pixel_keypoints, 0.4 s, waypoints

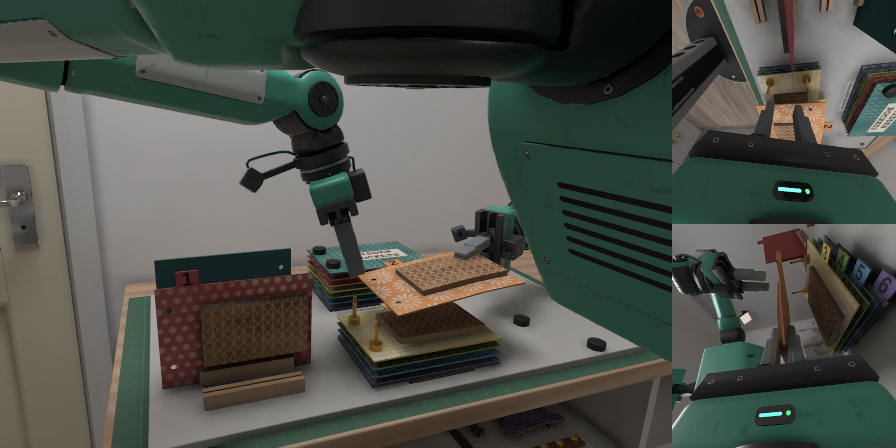R 193 55 725, -68 25 -68, 4 95 31, 11. L 24 49 628, 29 92 26, -4 -26 96, 28. Base. Camera 1211, 2 -97 -26

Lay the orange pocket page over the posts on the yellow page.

R661529502625549504625573501 L490424500516544501518563501
